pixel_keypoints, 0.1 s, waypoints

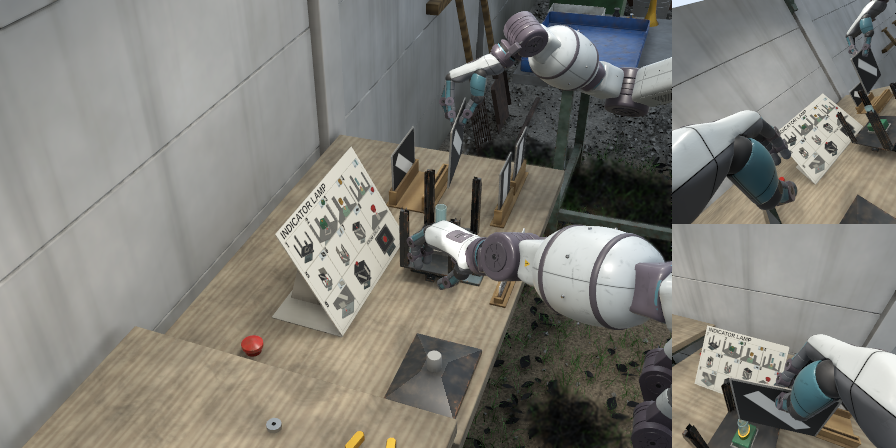R 301 -260 1900, -16 96 24, -91 -24 34, 0, tips 21 47 153, 34 65 155, 9 68 154. L 188 90 1488, -21 57 79, 62 71 -35, 37, tips 22 -29 153, 34 -87 155, 9 -87 155. Base. Camera 2029, -6 -82 -57

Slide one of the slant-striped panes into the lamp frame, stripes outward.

R644298451638375452629373452t504523492i497489495m499492495 L617516500605583500587554499t500500501i500500500m500500500 B500500500
